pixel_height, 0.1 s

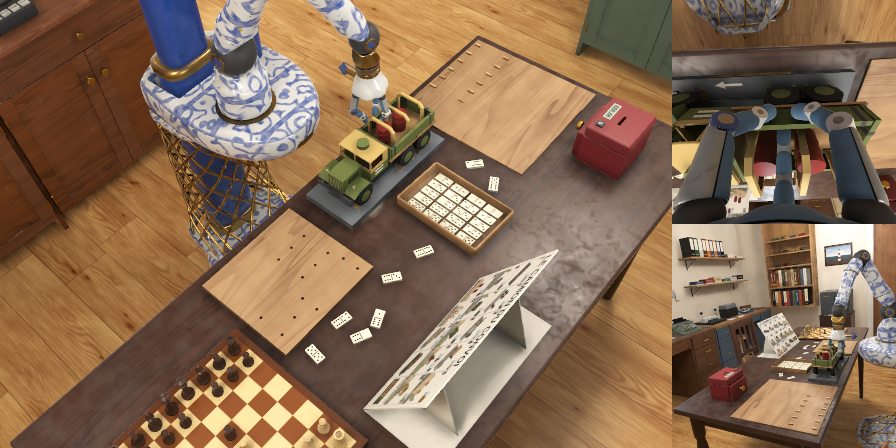R 16 1276 1290, 7 100 -2, 96 -6 27, 22, tips 0 -19 146, 16 9 147, -17 10 147. Base. Camera 1398, -5 80 60, 100 6 0

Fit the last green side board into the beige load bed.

R372107153500500500500t500501500i500500500m501500500 B500500500
